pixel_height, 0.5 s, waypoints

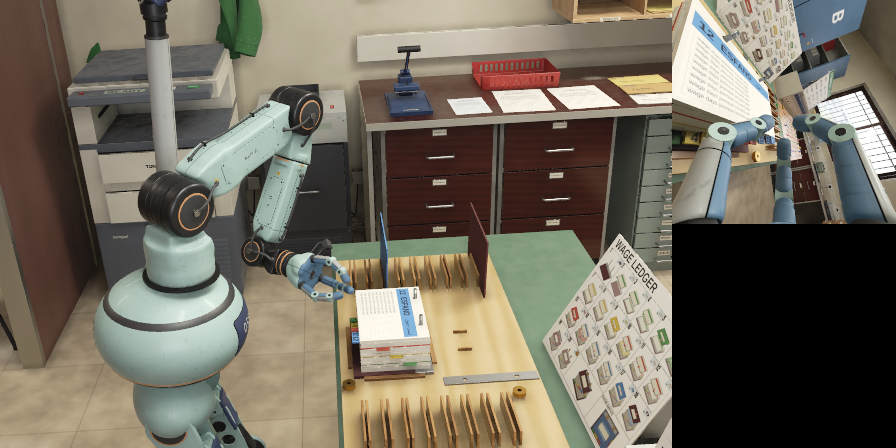R -33 899 1534, 77 5 -63, -46 -64 -62, 25, tips 0 -21 147, 17 10 147, -18 10 147. Base. Camera 1058, -2 44 90, 100 5 0

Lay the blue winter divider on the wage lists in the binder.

R370242209544474544499t500501500i500500500m500500500 B500500500
